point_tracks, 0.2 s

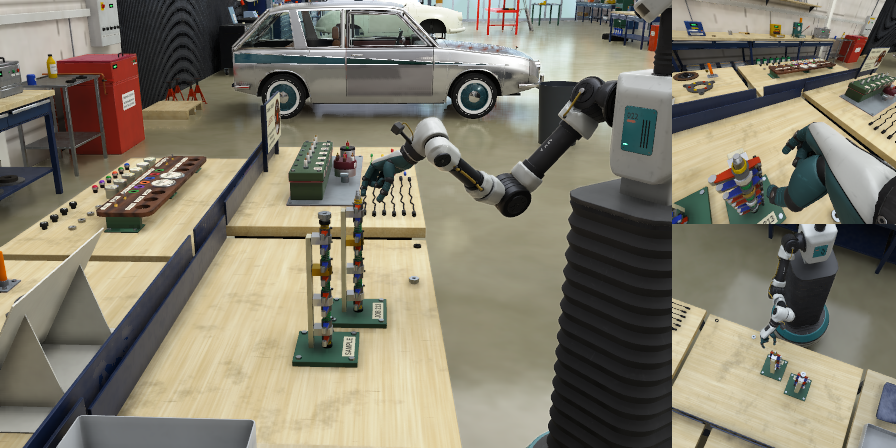R 96 -78 1827, -39 92 0, -60 -25 76, 32, tips 15 14 124, 15 80 125, 7 44 74, -10 40 66, -22 39 60. Base. Camera 1587, -1 -95 -32
0: (388.8, 151.8, 1.827)
1: (377.4, 195.7, 1.807)
2: (364.8, 191.3, 1.847)
3: (0.015, 0.014, 0.124)
4: (0.015, 0.080, 0.125)
5: (0.007, 0.044, 0.074)
6: (-0.010, 0.040, 0.066)
7: (-0.022, 0.039, 0.060)
base: (0.000, 0.000, 0.000)

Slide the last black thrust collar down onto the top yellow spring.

0: (388.7, 151.7, 1.827)
1: (380.4, 196.7, 1.798)
2: (361.9, 190.3, 1.856)
3: (0.015, -0.006, 0.124)
4: (0.015, 0.100, 0.126)
5: (0.007, 0.044, 0.075)
6: (-0.010, 0.040, 0.065)
